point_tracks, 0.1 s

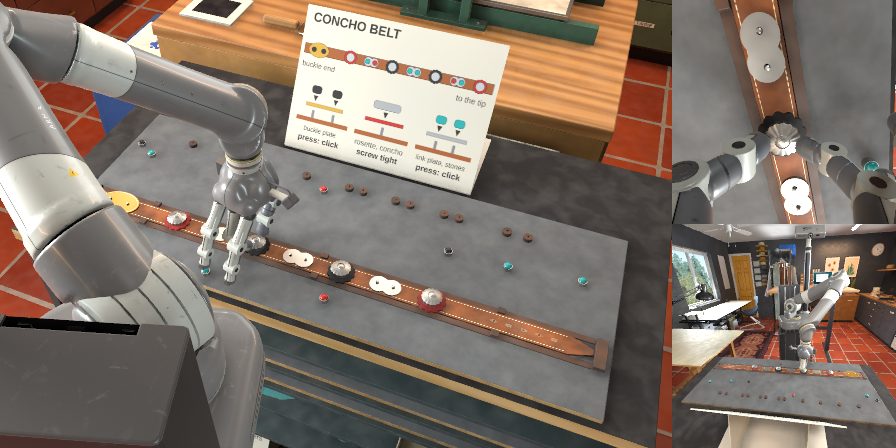R -151 20 1232, 0 68 73, -59 59 -55, 22, tips 0 -25 175, 30 100 174, 0 21 177, -30 100 174. Base. Camera 958, 1 -69 -73
0: (247.2, 186.5, 1.144)
1: (260.6, 226.8, 1.244)
2: (245.5, 240.6, 1.220)
3: (0.000, -0.025, 0.175)
4: (0.030, 0.100, 0.174)
5: (0.000, 0.021, 0.177)
6: (-0.030, 0.100, 0.174)
base: (0.000, 0.000, 0.000)

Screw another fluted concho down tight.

0: (247.2, 186.2, 1.143)
1: (257.2, 223.5, 1.248)
2: (249.3, 244.0, 1.213)
3: (0.000, -0.030, 0.175)
4: (0.030, 0.110, 0.168)
5: (0.000, 0.027, 0.177)
6: (-0.030, 0.110, 0.168)
